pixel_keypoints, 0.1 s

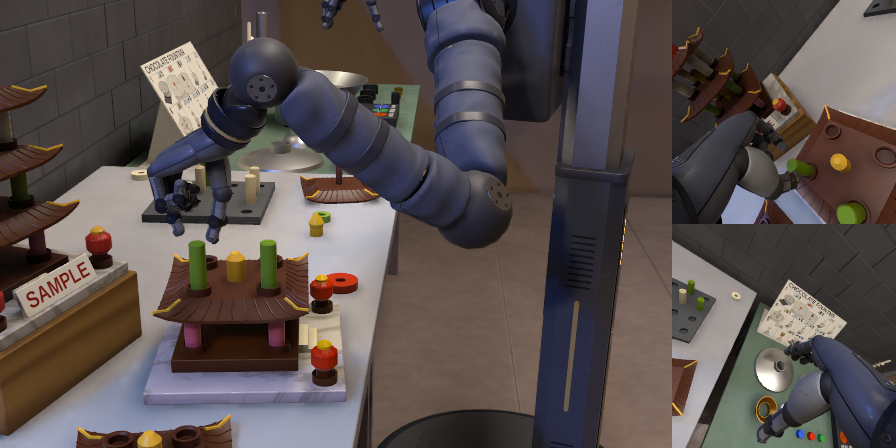R 36 -425 1858, 0 94 34, -95 -11 30, 96, tips 15 -12 123, 21 106 124, 4 106 125, -13 107 122, -28 104 102. L -167 5 1033, -2 95 32, 90 16 -40, 18, tips 15 -23 125, 15 -70 125, 7 -43 68, -10 -42 61, -22 -40 54. Base. Camera 540, 0 -94 -34

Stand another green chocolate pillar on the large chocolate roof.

R516127500 L359337528377486526348478528t500500500i500500500m500499504r500500502l500500503 B500500500
